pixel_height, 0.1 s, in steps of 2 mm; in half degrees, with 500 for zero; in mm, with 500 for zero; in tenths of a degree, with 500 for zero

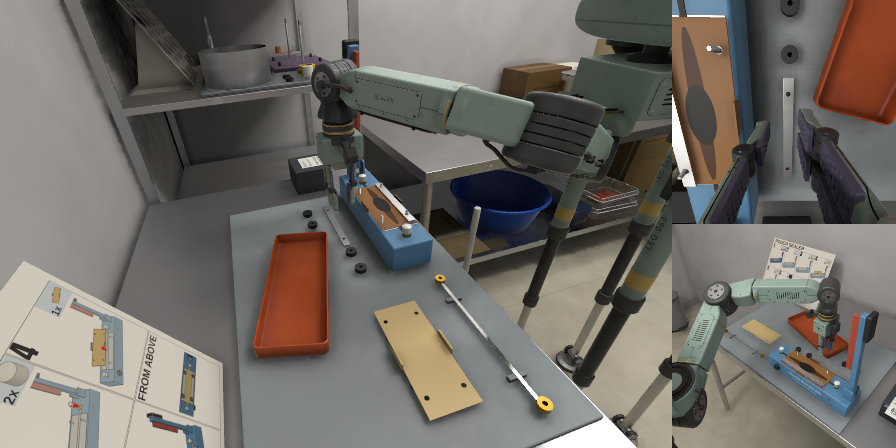R -9 366 662, 0 100 0, -96 0 -29, 28. Base. Camera 1281, -3 55 84, 100 6 0

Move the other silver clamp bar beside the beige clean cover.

R359191464500499500500
